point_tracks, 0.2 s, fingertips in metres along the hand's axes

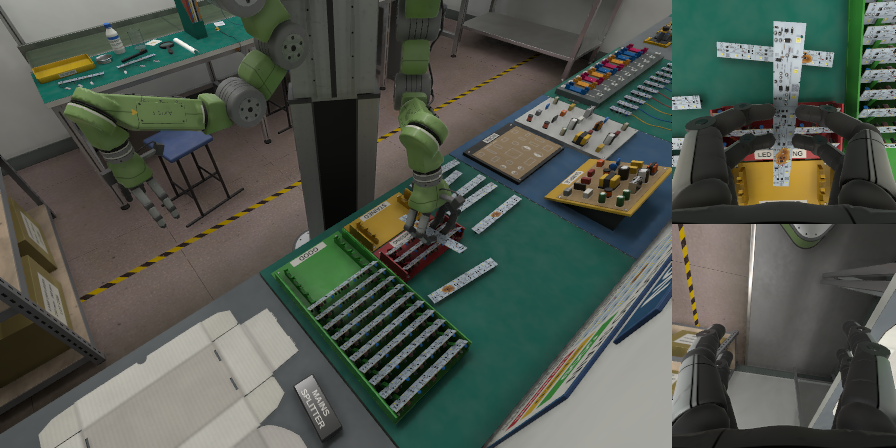R -453 -46 854, 4 67 74, 78 44 -44, 126, tips 18 -74 147, 18 74 147, -18 74 147, -18 -74 147. L 233 27 831, 24 81 54, -82 46 -34, 19, tips 18 18 130, 18 -17 130, -18 -17 130, -18 17 130. Base. Camera 736, -4 -67 -74
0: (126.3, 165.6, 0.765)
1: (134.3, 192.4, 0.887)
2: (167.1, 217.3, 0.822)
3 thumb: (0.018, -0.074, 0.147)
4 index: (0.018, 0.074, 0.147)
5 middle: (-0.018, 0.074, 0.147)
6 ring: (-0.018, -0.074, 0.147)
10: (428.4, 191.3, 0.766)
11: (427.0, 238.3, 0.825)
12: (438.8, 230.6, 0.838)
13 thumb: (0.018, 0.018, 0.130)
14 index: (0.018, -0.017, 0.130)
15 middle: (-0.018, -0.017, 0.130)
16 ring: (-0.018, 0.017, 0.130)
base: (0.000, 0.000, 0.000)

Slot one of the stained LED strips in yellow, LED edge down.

10: (414.2, 184.5, 0.791)
11: (418.9, 230.2, 0.846)
12: (428.2, 226.7, 0.847)
13 thumb: (0.018, 0.016, 0.129)
14 index: (0.018, -0.013, 0.128)
15 middle: (-0.018, -0.013, 0.128)
16 ring: (-0.018, 0.013, 0.128)
